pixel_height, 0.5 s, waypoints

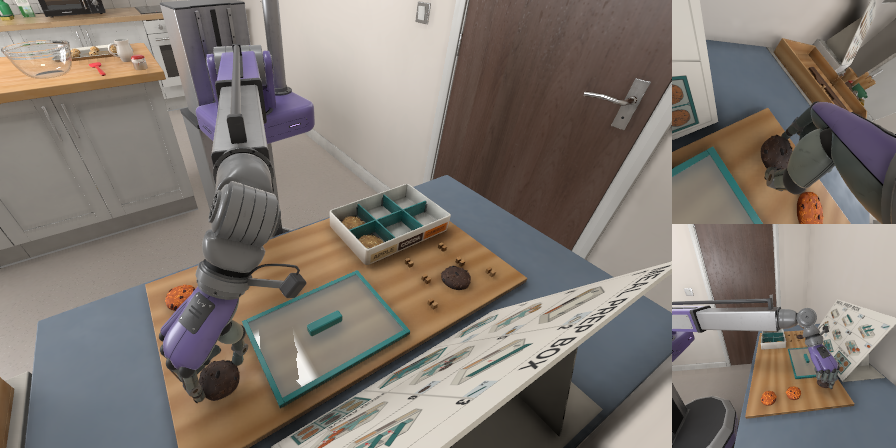R -162 451 231, 1 100 2, -61 2 -79, 27, tips 15 14 122, 15 77 123, 7 34 78, -8 30 71, -17 31 63. Base. Camera 511, 0 63 78, 100 0 0

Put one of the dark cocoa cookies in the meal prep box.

R264316098501492498484t500506499i500492499m500499499r500500498l501500499 B500500500
